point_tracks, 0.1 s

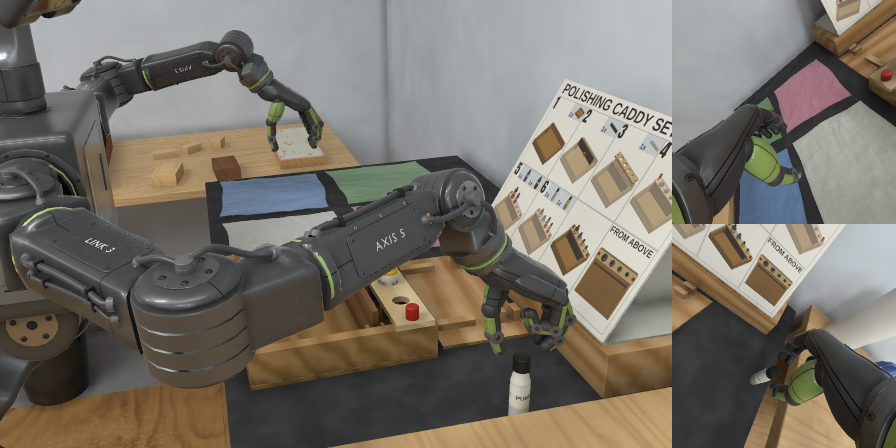R 221 140 830, 4 92 38, 98 -11 17, 38, tips 15 20 124, 23 74 125, 6 73 125, -10 41 66, -22 39 60. L -87 -168 1452, 4 92 38, -98 12 -18, 65, tips 15 -7 124, 21 -87 125, 4 -87 125, -13 -87 122, -28 -90 109. Base. Camera 591, -5 -92 -39
0: (526.9, 249.0, 0.783)
1: (497.4, 344.0, 0.825)
2: (543.3, 337.1, 0.834)
3: (0.015, 0.020, 0.124)
4: (0.023, 0.074, 0.125)
5: (0.006, 0.073, 0.125)
6: (-0.010, 0.041, 0.066)
7: (-0.022, 0.039, 0.060)
10: (289.3, 85.0, 1.406)
11: (272.8, 144.5, 1.444)
12: (313.2, 140.5, 1.459)
13: (0.015, -0.007, 0.124)
14: (0.021, -0.087, 0.125)
15: (0.004, -0.087, 0.125)
16: (-0.013, -0.087, 0.122)
17: (-0.028, -0.090, 0.109)
base: (0.000, 0.000, 0.000)

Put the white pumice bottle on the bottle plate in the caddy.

0: (527.4, 251.8, 0.784)
1: (497.9, 346.5, 0.825)
2: (543.8, 339.5, 0.835)
4: (0.023, 0.075, 0.125)
5: (0.006, 0.074, 0.125)
6: (-0.010, 0.041, 0.065)
7: (-0.021, 0.039, 0.060)
10: (289.3, 85.1, 1.406)
11: (272.9, 144.6, 1.444)
12: (313.3, 140.5, 1.459)
